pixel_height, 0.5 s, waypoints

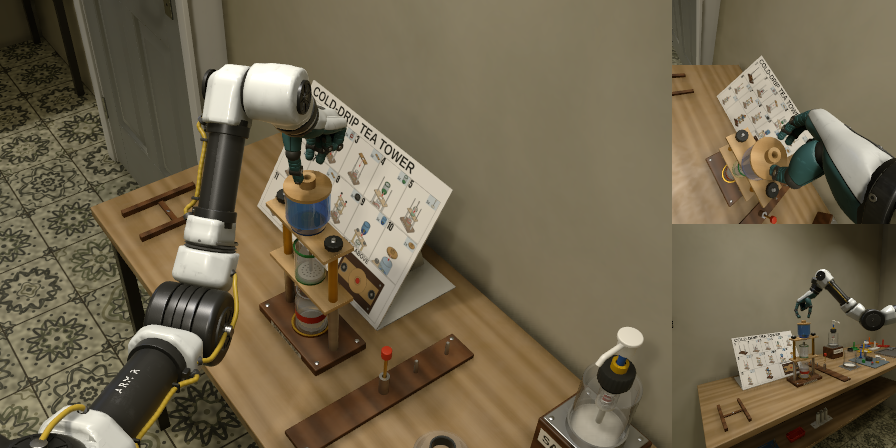R -42 765 979, -1 100 2, 42 -1 91, 40, tips 14 18 125, 24 74 126, 6 73 125, -10 43 59, -22 40 53. Base. Camera 1148, 0 67 74, 100 0 0

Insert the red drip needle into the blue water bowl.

R341183367500518500502t500499500i500503500m501502500r500498507l501499506 B500500500
